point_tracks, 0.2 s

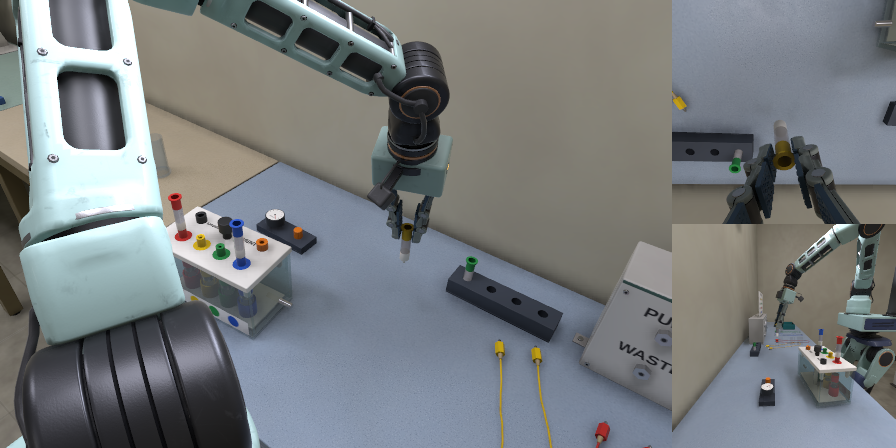R 112 6 774, 8 58 81, -95 -20 24, 19. Base. Camera 1443, 2 -79 -62
0: (409.5, 176.5, 0.677)
1: (418.9, 229.2, 0.769)
2: (394.3, 224.2, 0.778)
base: (0.000, 0.000, 0.000)

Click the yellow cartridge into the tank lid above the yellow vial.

0: (374.8, 166.2, 0.672)
1: (379.1, 218.8, 0.768)
2: (366.5, 217.0, 0.771)
